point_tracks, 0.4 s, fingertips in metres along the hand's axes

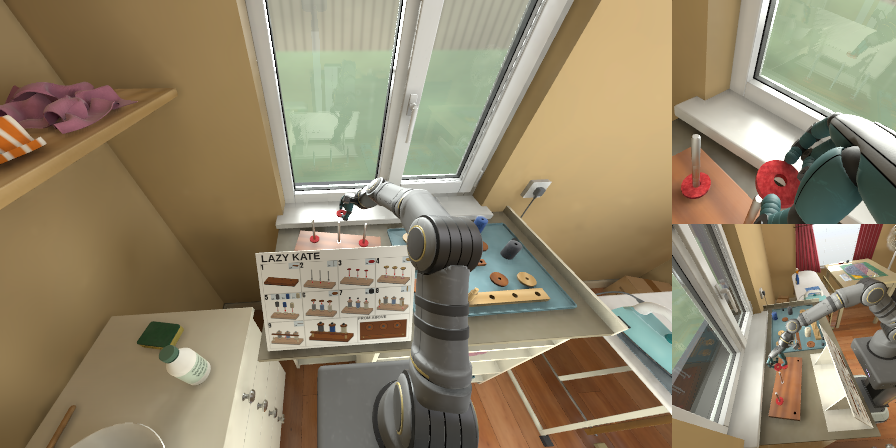R 18 -37 813, -43 69 58, -15 -69 71, 21, tips 13 16 91, 14 62 92, 5 37 57. Base. Camera 717, 0 -72 -69
0: (356.3, 186.9, 0.744)
1: (341.0, 216.5, 0.799)
2: (339.2, 209.1, 0.828)
3 thumb: (0.013, 0.016, 0.091)
4 index: (0.014, 0.062, 0.092)
5 middle: (0.005, 0.037, 0.057)
base: (0.000, 0.000, 0.000)

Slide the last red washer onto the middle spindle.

0: (352.7, 195.9, 0.767)
1: (338.1, 223.8, 0.823)
2: (336.5, 217.0, 0.850)
3 thumb: (0.013, 0.017, 0.090)
4 index: (0.014, 0.058, 0.091)
5 middle: (0.005, 0.037, 0.056)
